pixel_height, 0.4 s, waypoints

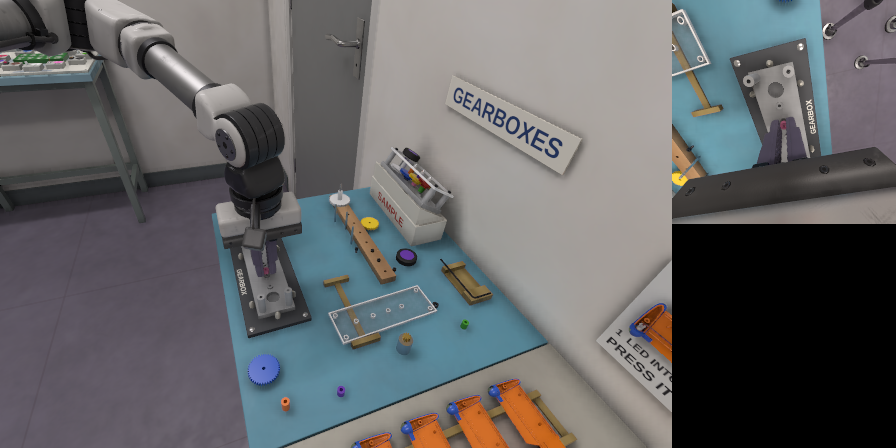R -93 404 384, 0 100 0, -93 0 -36, 9. Base. Camera 444, 3 63 78, 100 -5 0

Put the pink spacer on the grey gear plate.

R265268033500500500497
